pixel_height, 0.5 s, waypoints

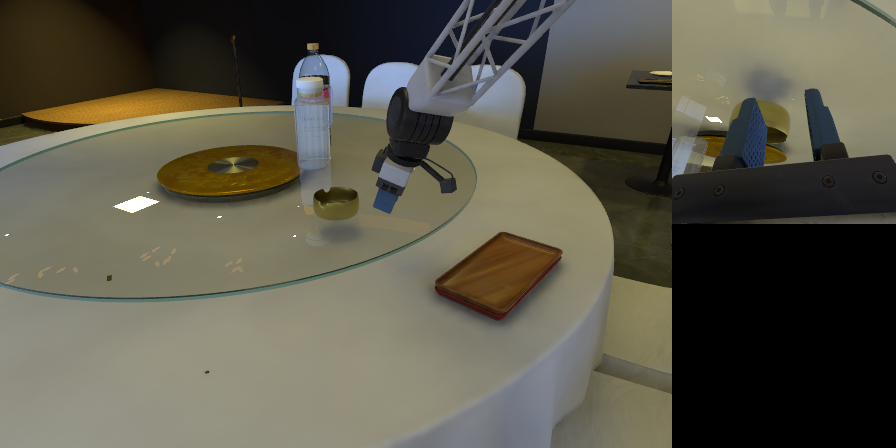R 93 359 852, -26 93 26, -36 16 -92, 36. Camera 490, -1 44 90, 100 3 0

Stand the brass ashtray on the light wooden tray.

R323183140484554514500
